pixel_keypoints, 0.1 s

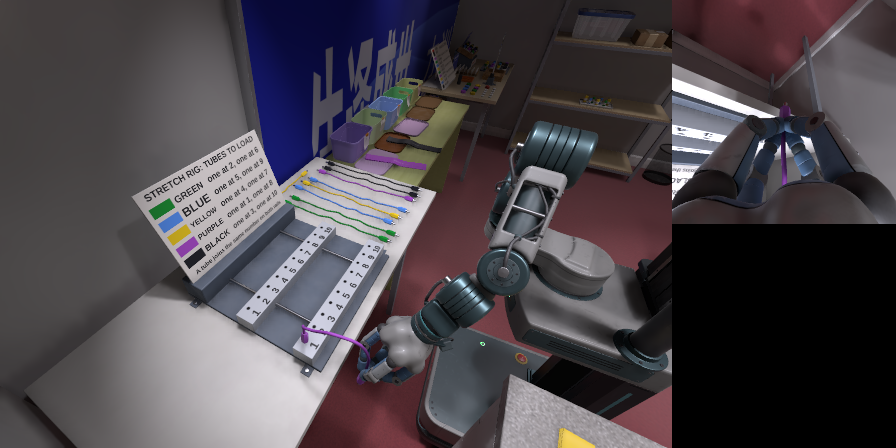R 70 304 645, -56 68 48, -46 23 -86, 1, tips 0 -7 159, 10 0 158, 0 13 159, -12 0 160. Base. Camera 1515, 1 -75 -66

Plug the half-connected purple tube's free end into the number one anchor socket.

R562619502526667494524673501t500523484i469500478m500466477r535500475 B500500500
